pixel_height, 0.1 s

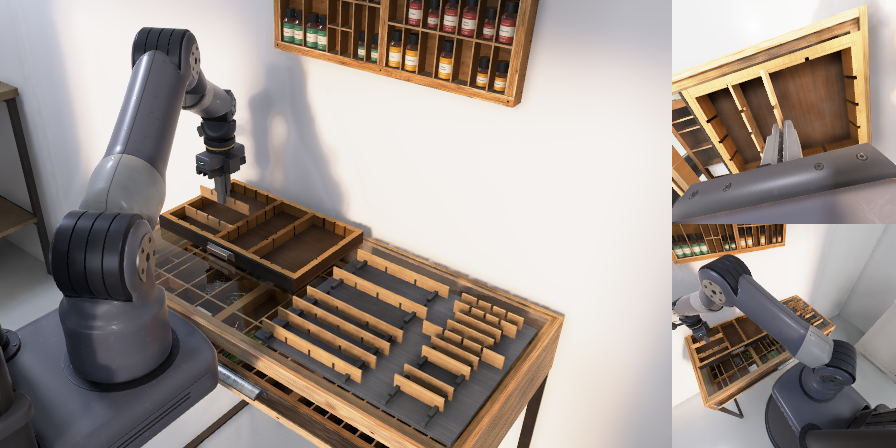R -242 723 1330, 0 100 0, 60 0 80, 3. Base. Camera 780, 1 51 86, 100 -3 0

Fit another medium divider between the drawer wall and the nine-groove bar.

R223198054500500500497 B500500500
